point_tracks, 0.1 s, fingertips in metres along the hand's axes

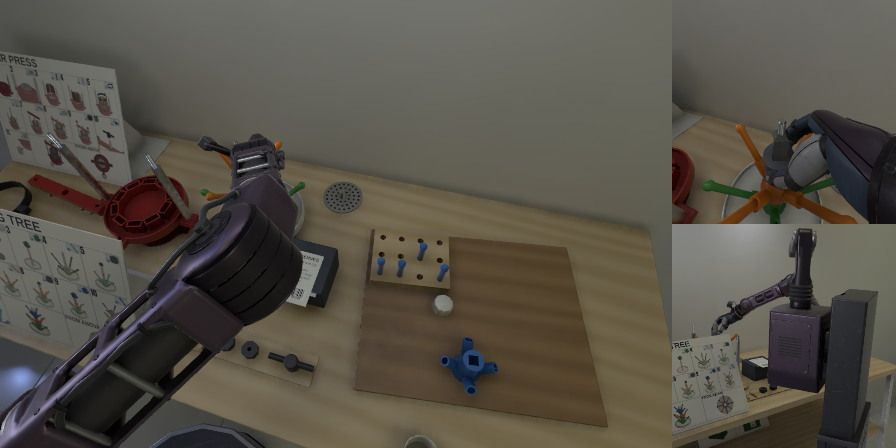R -186 -123 753, -49 31 81, 34 -79 51, 34, tips 12 15 104, 19 62 105, 6 62 105, -9 36 47, -18 35 43. Base. Camera 747, -5 -56 -83
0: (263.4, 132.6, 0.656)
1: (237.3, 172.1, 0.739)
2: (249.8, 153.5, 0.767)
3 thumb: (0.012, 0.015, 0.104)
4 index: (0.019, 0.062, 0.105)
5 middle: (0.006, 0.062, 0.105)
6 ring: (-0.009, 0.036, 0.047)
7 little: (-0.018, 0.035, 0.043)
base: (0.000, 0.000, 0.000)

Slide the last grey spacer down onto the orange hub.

0: (264.9, 140.6, 0.668)
1: (241.2, 175.0, 0.757)
2: (250.4, 161.9, 0.776)
3 thumb: (0.013, 0.030, 0.101)
4 index: (0.018, 0.053, 0.103)
5 middle: (0.006, 0.055, 0.103)
6 ring: (-0.009, 0.036, 0.046)
